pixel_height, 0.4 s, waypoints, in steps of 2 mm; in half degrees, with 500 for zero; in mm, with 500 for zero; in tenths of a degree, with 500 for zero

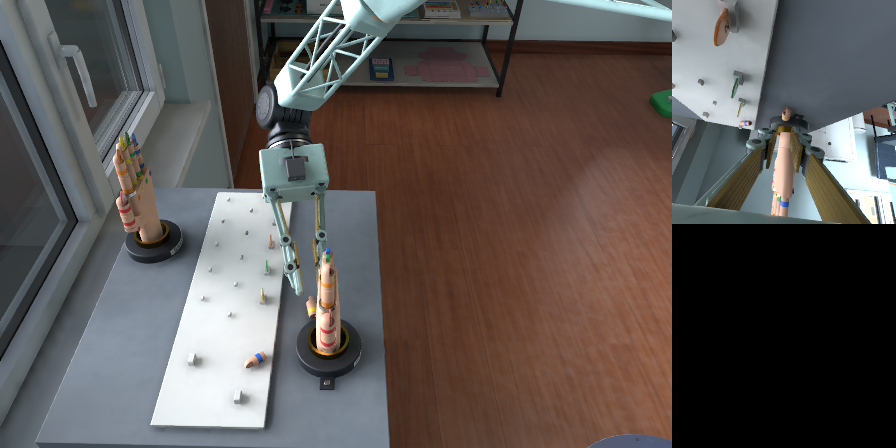R -43 702 626, 16 50 -85, 98 0 19, 26. Base. Camera 1544, 0 67 74, 100 -1 0

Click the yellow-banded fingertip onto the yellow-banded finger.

R310296403501501500500
